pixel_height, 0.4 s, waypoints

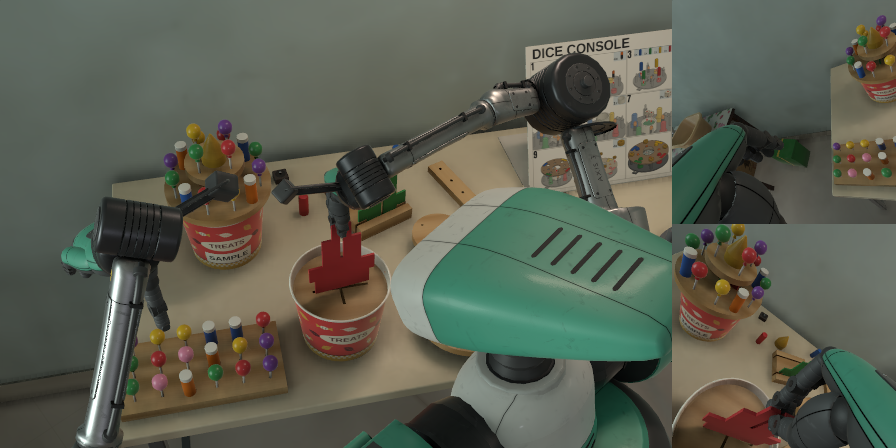R 4 858 796, 1 100 0, -17 0 99, 0, tips 15 38 125, 24 51 126, 6 54 125, -10 43 56, -22 42 51. L -232 691 543, 0 100 0, 66 0 -75, 96, tips 15 12 123, 21 -106 124, 4 -106 125, -13 -107 122, -28 -104 102. Base. Camera 1126, 0 73 68, 100 0 0

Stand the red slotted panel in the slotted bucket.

R338225267502519500500t505514495i499496499m500497499r500500500l500500500 L132288436
